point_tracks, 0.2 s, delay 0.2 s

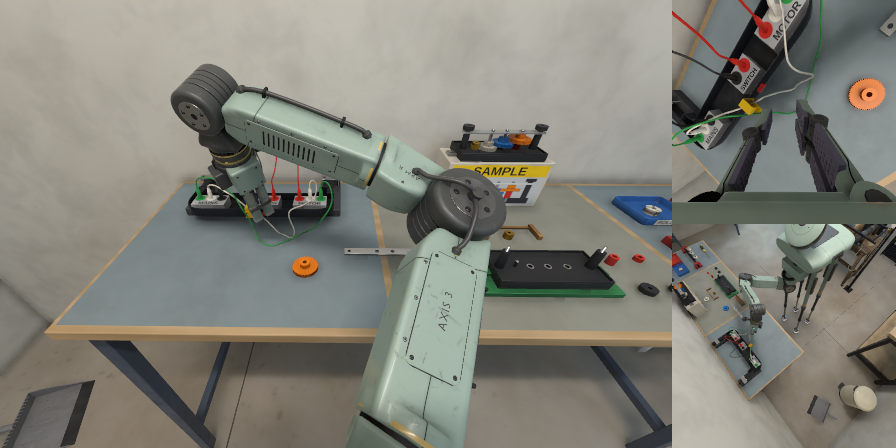R -167 -40 581, 3 52 85, 61 67 -43, 30. Base. Head 0 38. Camera 442, 0 -79 -61
0: (237.9, 164.5, 0.479)
1: (250.9, 196.8, 0.592)
2: (262.3, 211.9, 0.571)
base: (0.000, 0.000, 0.000)
head: (-0.001, 0.661)

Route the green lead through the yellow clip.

0: (250.7, 170.3, 0.525)
1: (263.9, 211.4, 0.622)
2: (260.6, 225.9, 0.584)
